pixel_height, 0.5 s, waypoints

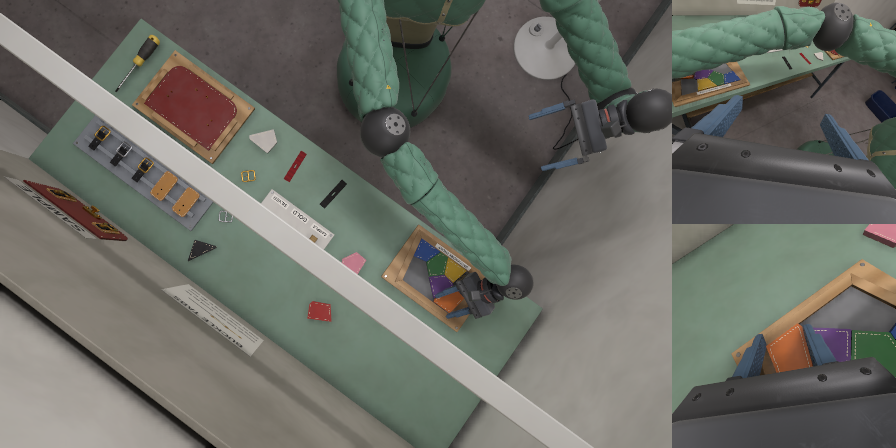R 321 1225 -136, -67 65 -35, -46 0 89, 53. L 479 964 263, -83 54 -16, -24 -7 97, 110. Base. Camera 1259, 1 100 8, 100 -1 0

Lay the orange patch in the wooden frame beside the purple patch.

R445304034500500500515 L540141294500500500500 B500500500
